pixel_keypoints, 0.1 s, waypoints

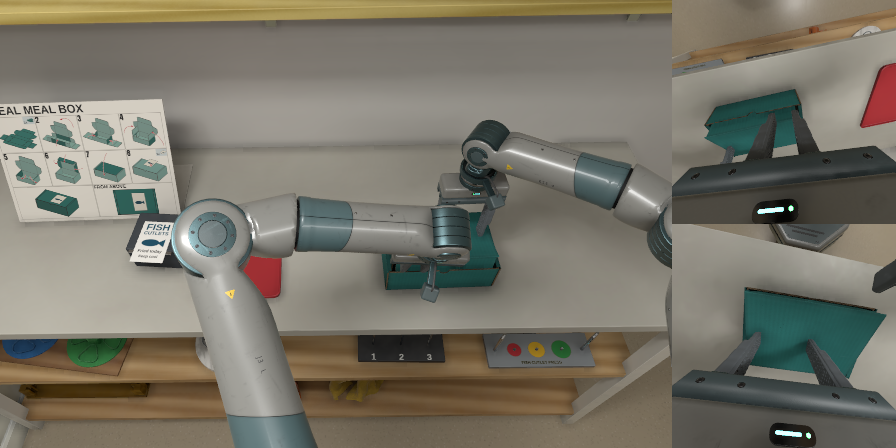R 276 14 1062, 1 61 79, -100 4 -1, 85. L 159 84 960, -3 28 96, -100 -4 -2, 30. Base. Camera 972, -1 -61 -80

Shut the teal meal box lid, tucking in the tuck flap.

R631460510643510510597513510 L568512493550551486576553481 B500500500
